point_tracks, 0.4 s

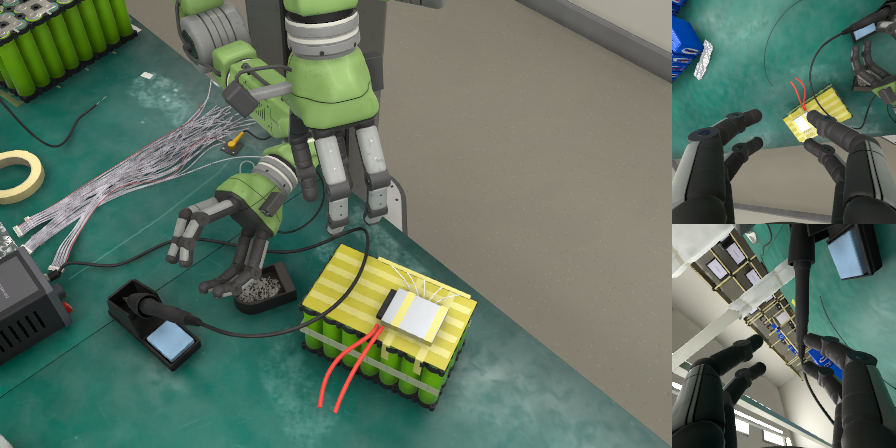R -174 60 860, -55 75 -37, 55 66 51, 45, tips 18 -30 146, 18 30 146, -18 30 146, -18 -30 146. L 3 -23 646, 9 83 55, -35 -49 79, 49, tips 19 33 147, 18 -33 146, -18 -33 146, -18 32 146. Camera 879, 0 -62 -78
0: (254.0, 200.9, 0.905)
1: (180.5, 254.4, 0.844)
2: (213.9, 286.3, 0.877)
3: (0.018, -0.030, 0.146)
4: (0.018, 0.030, 0.146)
5: (-0.018, 0.030, 0.146)
6: (-0.018, -0.030, 0.146)
10: (326.8, 79.4, 0.580)
11: (326.0, 182.5, 0.674)
12: (352.0, 216.5, 0.619)
13: (0.019, 0.033, 0.147)
14: (0.018, -0.033, 0.146)
15: (-0.018, -0.033, 0.146)
16: (-0.018, 0.032, 0.146)

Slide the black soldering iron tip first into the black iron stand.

0: (254.2, 195.2, 0.897)
1: (179.7, 248.5, 0.836)
2: (213.4, 281.0, 0.869)
5: (-0.018, 0.031, 0.146)
6: (-0.018, -0.031, 0.146)
10: (326.7, 80.3, 0.580)
11: (326.0, 183.3, 0.674)
12: (352.0, 217.3, 0.619)
13: (0.019, 0.032, 0.146)
16: (-0.018, 0.033, 0.146)
